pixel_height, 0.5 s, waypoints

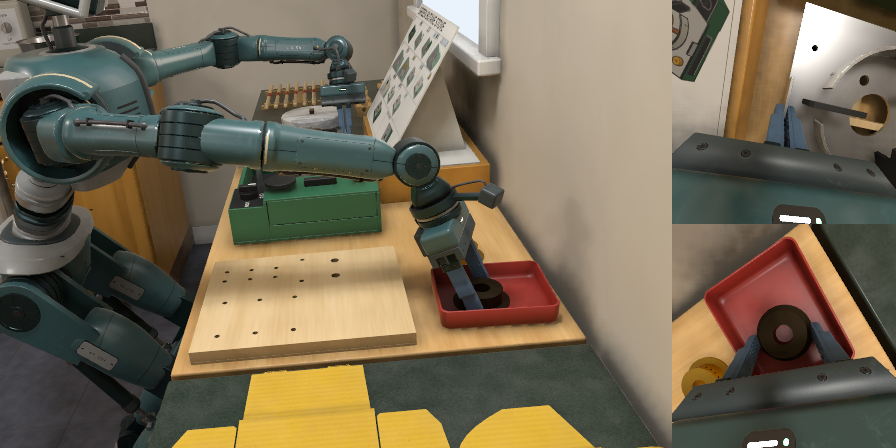R 163 483 799, 39 91 -13, -32 0 -95, 72. L -13 467 1566, 1 94 -34, -100 -1 -4, 3. Base. Camera 506, -3 41 91, 100 8 0

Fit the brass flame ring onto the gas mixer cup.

R473250075500496500500 L345133039500500500497 B500500500
